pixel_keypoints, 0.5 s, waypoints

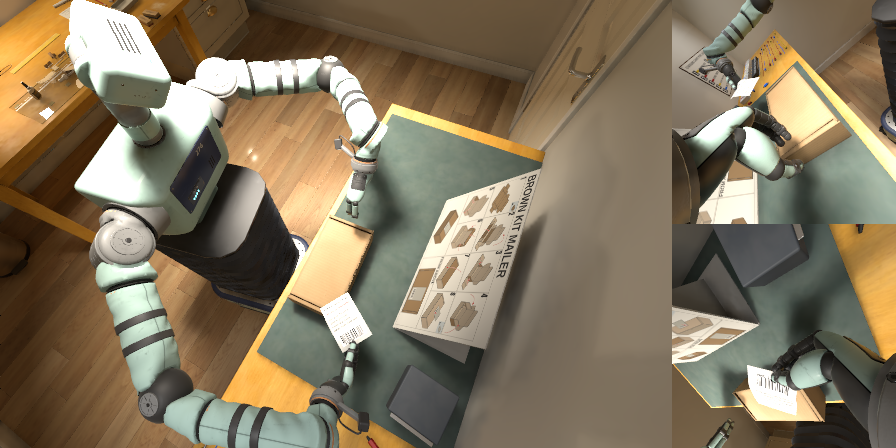R 37 267 687, 30 -84 46, 14 51 85, 0, tips 13 35 105, 18 45 105, 3 44 105. L 52 -50 851, 7 42 91, 25 -89 39, 31, tips 13 -18 104, 18 -61 105, 4 -61 105. Base. Camera 1734, -7 -42 -91

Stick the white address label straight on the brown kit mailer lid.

R517697553514613563514617561t500505499i500498499m500499499 L517435500521457502516485499t500501500i500500500m500500500 B500500500
